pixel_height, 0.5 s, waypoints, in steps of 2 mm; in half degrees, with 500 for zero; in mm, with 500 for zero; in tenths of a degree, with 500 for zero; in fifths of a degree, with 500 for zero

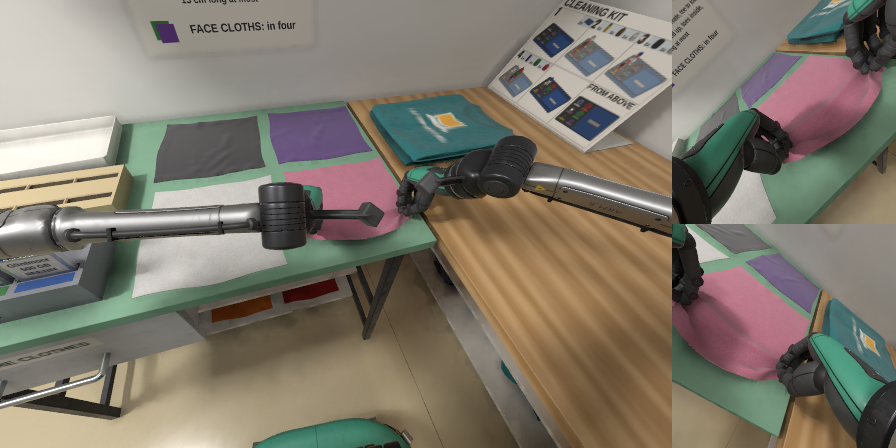R 163 402 374, -9 100 0, -35 -3 94, 0, tips 16 49 120, 21 60 125, 4 56 124, -12 52 122, -27 54 109. L -28 403 326, 5 99 12, 1 12 -99, 0, tips 16 -51 118, 22 -56 124, 4 -57 124, -12 -55 121, -28 -57 109. Base. Head -10 38. Camera 1217, 3 76 64, 100 -4 0

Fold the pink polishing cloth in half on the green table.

R407212407t503517491i499483493m500493497r500500500l500500500 L313227407501500500500t502486493i498516494m501508497r500503500l500503500 E499500
